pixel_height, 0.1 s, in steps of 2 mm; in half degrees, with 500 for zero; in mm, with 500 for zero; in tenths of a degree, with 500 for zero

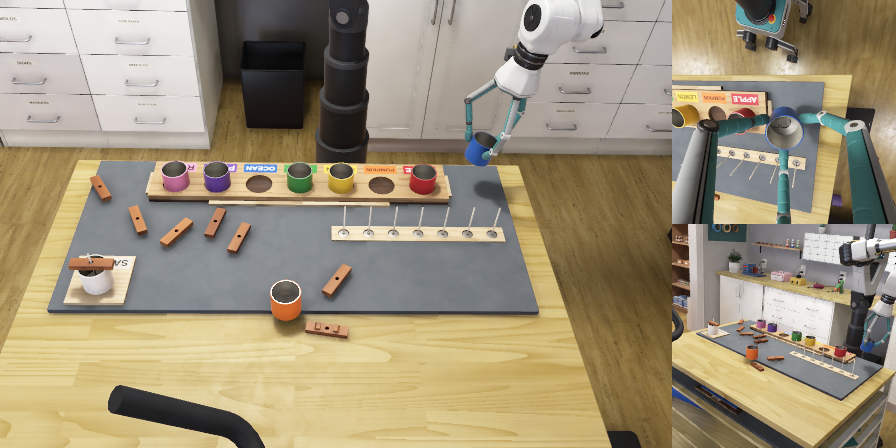R 338 831 1033, -21 98 -1, 86 18 -48, 50, tips 0 -31 199, 28 16 199, -27 15 199. Base. Camera 1818, 2 72 69, 100 -3 0

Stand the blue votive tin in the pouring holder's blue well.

R449143496500500497485t500504499i493496498m507496498 B500500500
